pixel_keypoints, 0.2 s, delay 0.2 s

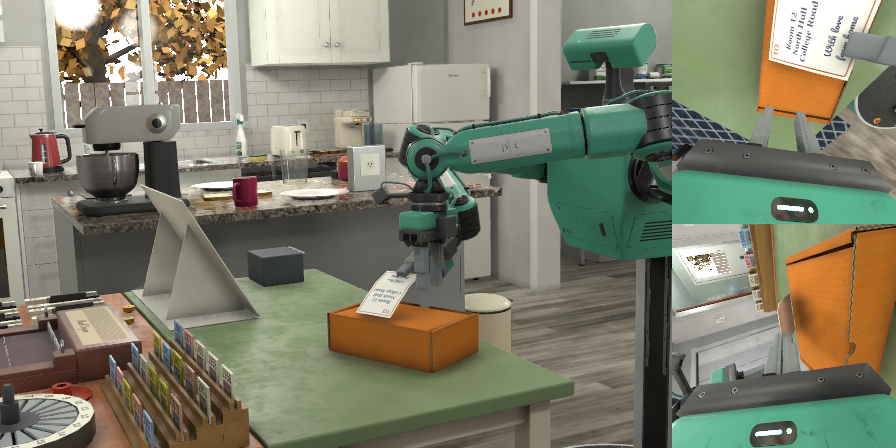R 127 91 1528, -59 50 -64, 28 87 42, 0. L 159 96 1423, 2 99 12, 65 -10 75, 30. Base. Camera 457, -4 -99 -15

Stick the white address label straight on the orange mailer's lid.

R607551511571587509574605510 L552502534564597536546607538 B500500500
